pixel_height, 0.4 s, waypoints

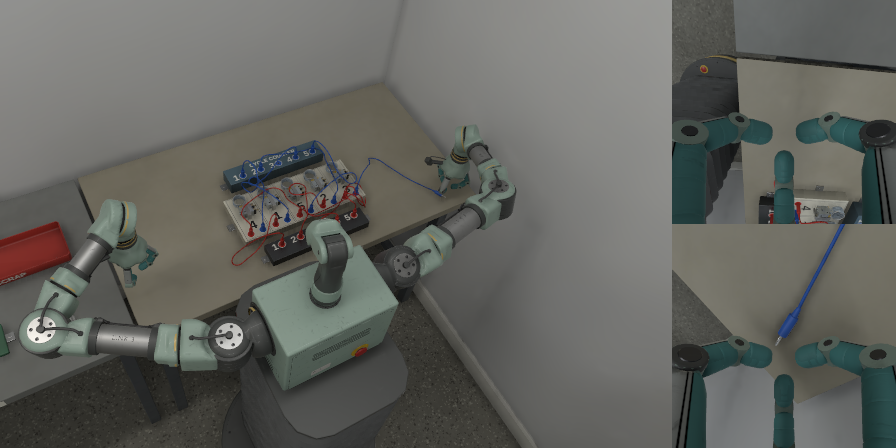R 542 1489 1226, 0 100 0, 56 0 83, 23, tips 0 -20 133, 17 10 132, -17 10 133. L -363 1353 759, 0 100 -1, -91 0 42, 24, tips 0 20 133, 17 -10 132, -17 -10 133. Base. Camera 1540, 9 81 57, 99 -11 0

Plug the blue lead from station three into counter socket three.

R436192001500500500501t500500500i500500500m500500500 L134271187500500500501t500500500i500500501m500500500 B500500500
